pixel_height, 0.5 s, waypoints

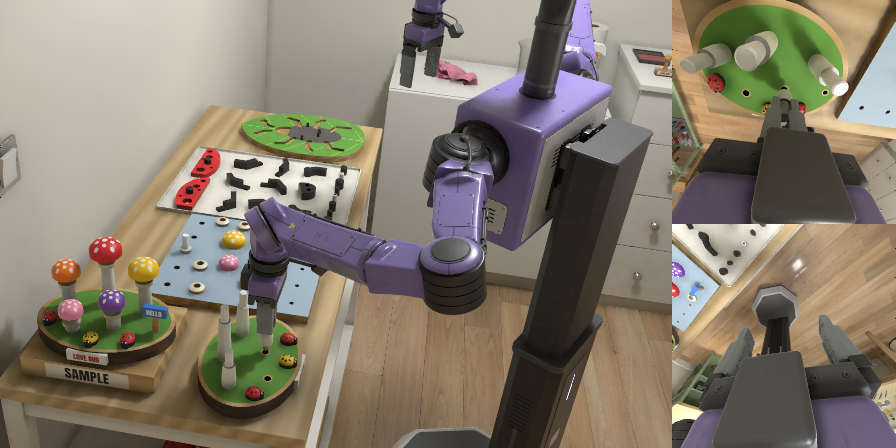R 242 624 1705, 0 100 0, 62 0 79, 94. L -53 886 1095, 0 100 0, 15 0 99, 13. Camera 983, 4 52 85, 100 -8 0

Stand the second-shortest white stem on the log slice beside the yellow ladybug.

R417075358 L265331077500500500487
